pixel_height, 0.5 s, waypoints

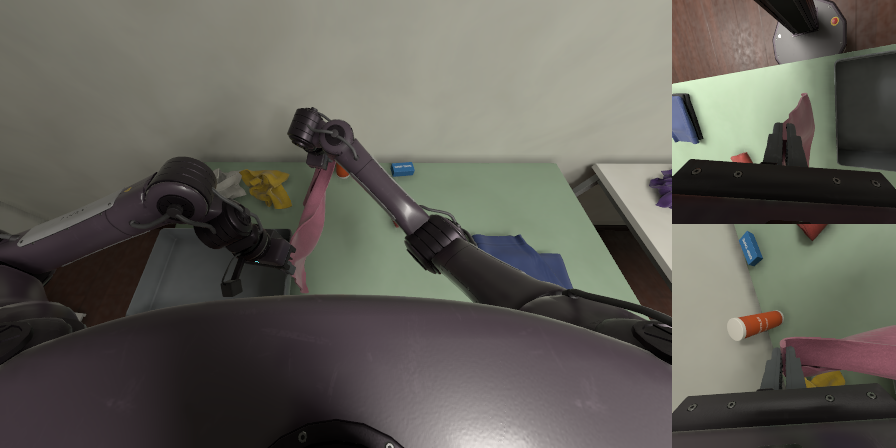R -20 511 501, 21 86 46, -21 50 -84, 4. L -111 516 152, 33 94 -8, -91 34 22, 3. Base. Head 0 62. Camera 856, 0 88 47, 100 0 0

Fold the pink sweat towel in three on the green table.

R328156345500500500496 L286269340500500500497 B512481516
